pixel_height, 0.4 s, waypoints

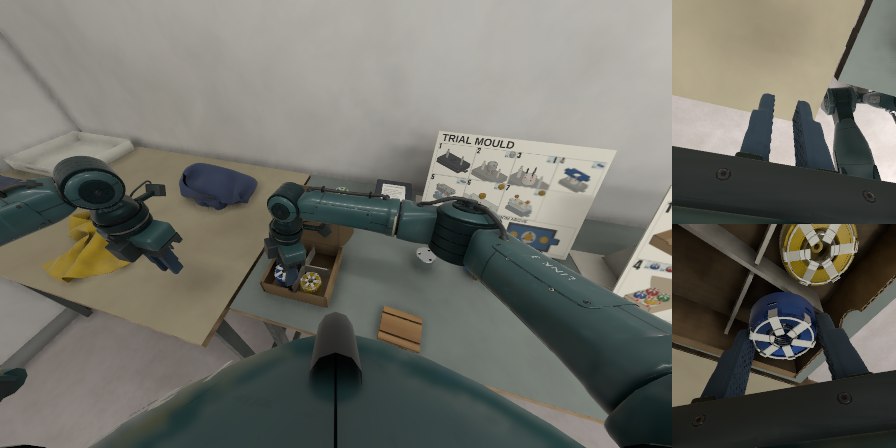R -126 480 304, -17 98 -10, 48 -1 -88, 55. L -345 394 263, 0 100 0, 97 0 -24, 18. Base. Head 0 46. Camera 536, 0 72 70, 100 0 0

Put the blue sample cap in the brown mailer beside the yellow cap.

R285272047500500500496 L169264142500501500500 B500500500
